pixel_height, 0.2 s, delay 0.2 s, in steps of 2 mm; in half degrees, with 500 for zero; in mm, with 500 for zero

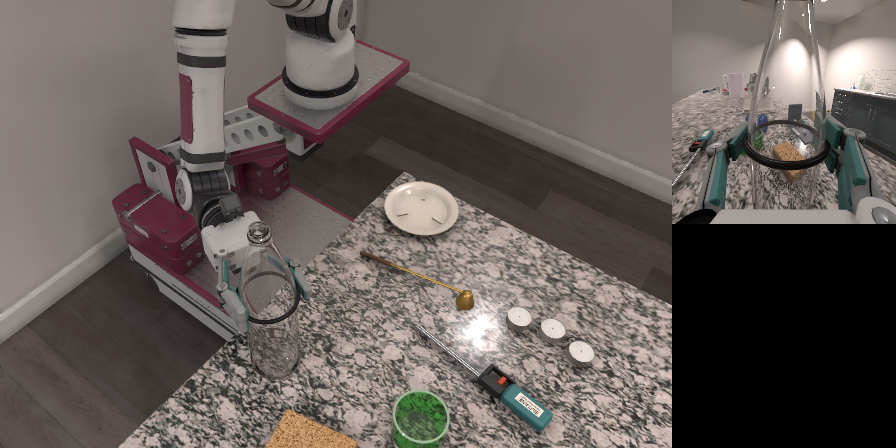R -82 671 479, 50 1 -86, -86 -4 -50, 80. Camera 1752, 0 74 68, 100 0 0

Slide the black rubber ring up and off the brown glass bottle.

R264303540500500500491
